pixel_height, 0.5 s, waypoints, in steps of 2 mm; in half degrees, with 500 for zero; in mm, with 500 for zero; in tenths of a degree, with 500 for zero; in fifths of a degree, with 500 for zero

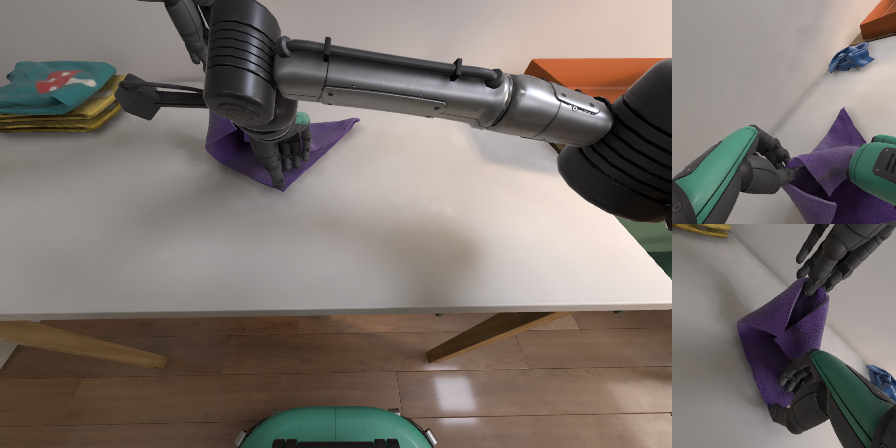R -92 270 305, 1 100 0, -10 0 100, 26, tips 15 26 124, 21 67 125, 4 66 125, -12 67 121, -28 68 109. L -167 150 388, 6 99 13, -34 14 -93, 0, tips 15 -42 125, 22 -57 125, 5 -54 126, -13 -49 122, -28 -51 110. Base. Head 0 32. Camera 1086, 0 80 59, 100 0 0

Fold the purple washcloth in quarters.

R280176407499500500487t500506500i500492500m500493500r500493500l501489500 L221070468t504465481i498518492m500513494l500500500 B500500500
